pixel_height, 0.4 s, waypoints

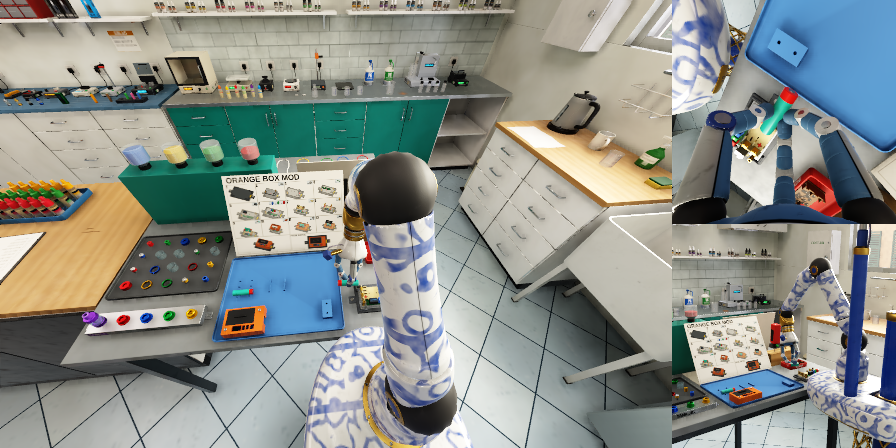R 38 632 357, -8 93 -37, -12 36 93, 8, tips 0 -22 146, 5 5 146, -6 5 146. Base. Camera 718, 0 73 68, 100 0 0

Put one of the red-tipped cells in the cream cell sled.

R373282066488500501492t500511496i488492492m512492492 B500500500
